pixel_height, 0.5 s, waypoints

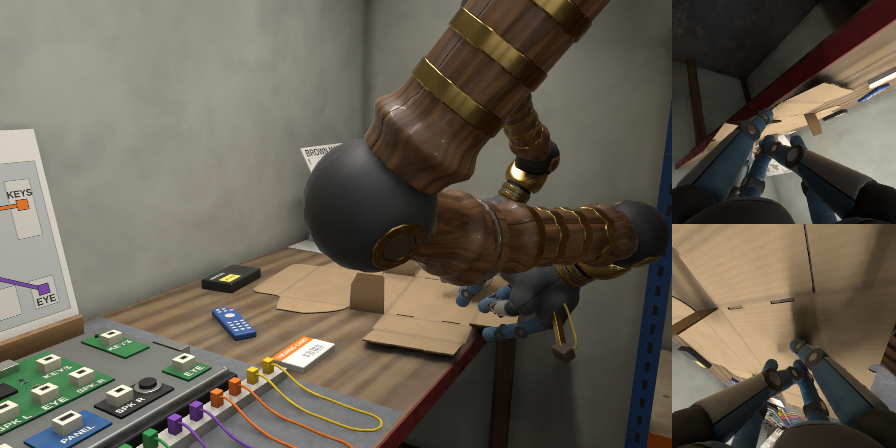R 262 363 1125, -49 87 -7, 15 0 -99, 0, tips 0 27 161, 21 5 187, -1 36 190, -32 4 190. L 237 342 870, -46 63 63, -63 27 -73, 0, tips 0 -25 162, 33 -3 190, -1 -34 190, -32 -4 189. Base. Camera 401, 0 22 98, 100 -1 0

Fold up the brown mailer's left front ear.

R461278033499500501500t500503498i525501504m500498499r500500500 L484288092484509508500t500499499i500497499m500502500r500500500 B500500500
